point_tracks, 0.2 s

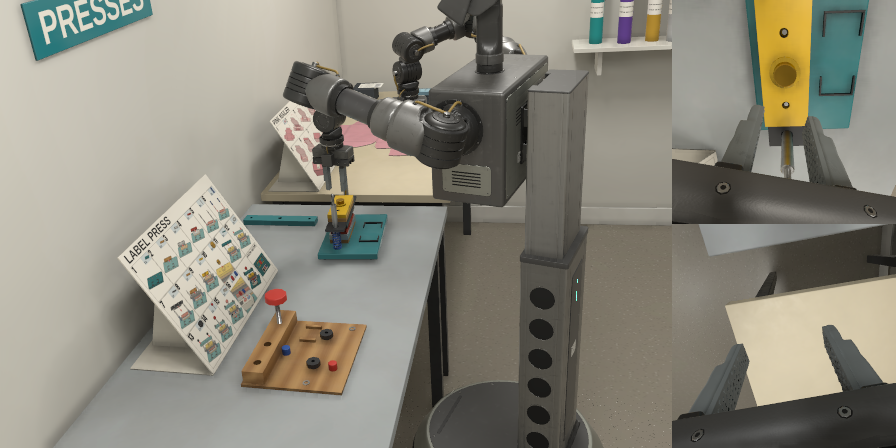R 243 -295 2350, 9 90 43, -98 1 19, 67. L 0 -110 2086, 9 90 43, 91 11 -41, 36. Base. Camera 1759, -9 -90 -43
0: (407.6, 97.3, 2.299)
1: (422.8, 132.6, 2.342)
2: (396.1, 133.4, 2.359)
10: (331.4, 146.1, 2.034)
11: (343.9, 185.9, 2.074)
12: (326.5, 184.3, 2.097)
base: (0.000, 0.000, 0.000)

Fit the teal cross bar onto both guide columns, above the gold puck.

0: (407.6, 97.2, 2.298)
1: (422.8, 132.4, 2.341)
2: (396.1, 133.3, 2.358)
10: (324.8, 142.4, 1.973)
11: (338.1, 183.5, 2.012)
12: (320.2, 181.9, 2.036)
